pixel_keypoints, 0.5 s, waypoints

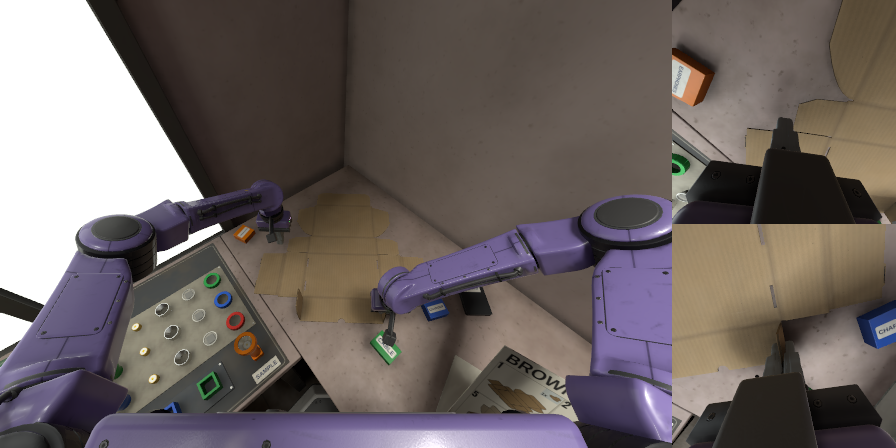R 134 232 695, 1 47 88, 100 2 -2, 6. L -186 51 838, 1 61 79, 100 3 -3, 0. Base. Head 0 52. Camera 734, 0 -62 -79

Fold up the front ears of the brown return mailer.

R553568557544611504551612504 L437487500 B500500499
